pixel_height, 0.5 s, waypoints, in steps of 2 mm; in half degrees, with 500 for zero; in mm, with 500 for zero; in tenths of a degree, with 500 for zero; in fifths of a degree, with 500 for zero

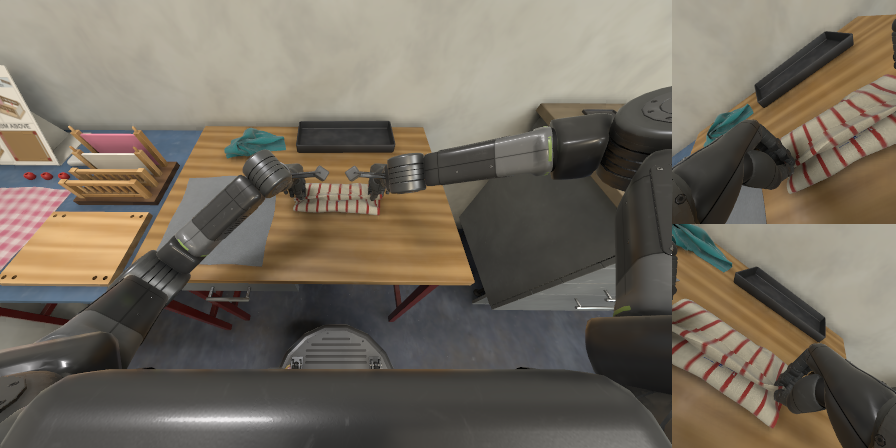R 106 504 427, -8 100 3, 0 -3 100, 0, tips 14 38 125, 20 51 126, 4 50 125, -12 47 122, -28 49 110. L -102 504 427, 8 100 3, 0 3 -100, 0, tips 15 -41 124, 22 -48 125, 4 -49 126, -12 -47 122, -27 -49 109. Base. Head 0 54. Camera 1358, 0 84 54, 100 0 0

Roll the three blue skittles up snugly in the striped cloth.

R372200426t503517494i500489496m500498499r500500500l500500500 L300200426t502486494i498508497m500506497r500500500l500500500 B500500500
